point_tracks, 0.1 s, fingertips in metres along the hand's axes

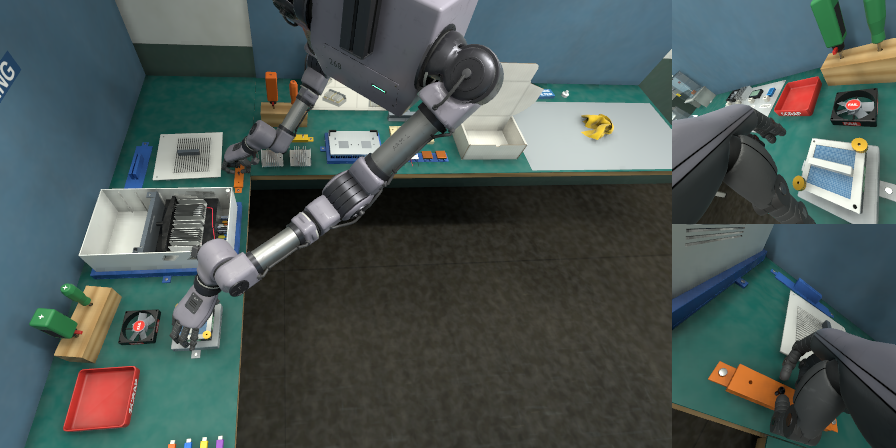R -366 -192 1340, -8 54 84, -99 -12 -2, 8, tips 15 30 108, 22 63 110, 5 44 74, -11 40 66, -27 38 59. L -351 239 907, -8 54 84, 63 -62 46, 96, tips 15 12 123, 26 -105 124, 5 -106 125, -16 -106 122, -40 -102 103. Base. Camera 1067, 8 -54 -84
0: (232.1, 148.8, 1.239)
1: (241.1, 172.1, 1.340)
2: (233.6, 171.2, 1.340)
3 thumb: (0.015, 0.030, 0.108)
4 index: (0.022, 0.063, 0.110)
5 middle: (0.005, 0.044, 0.074)
6 ring: (-0.011, 0.040, 0.066)
7 little: (-0.027, 0.038, 0.059)
10: (183.5, 300.3, 0.807)
11: (214.5, 300.7, 0.934)
12: (177.4, 334.7, 0.880)
13 thumb: (0.015, 0.012, 0.123)
14 index: (0.026, -0.105, 0.124)
15 middle: (0.005, -0.106, 0.125)
16 ring: (-0.016, -0.106, 0.122)
17 little: (-0.040, -0.102, 0.103)
base: (0.000, 0.000, 0.000)

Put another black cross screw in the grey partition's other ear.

0: (232.1, 148.8, 1.239)
1: (240.3, 172.0, 1.340)
2: (234.4, 171.3, 1.339)
3 thumb: (0.015, 0.034, 0.108)
4 index: (0.021, 0.058, 0.110)
6 ring: (-0.011, 0.040, 0.065)
10: (183.5, 300.3, 0.807)
11: (214.6, 300.8, 0.934)
12: (177.4, 334.7, 0.880)
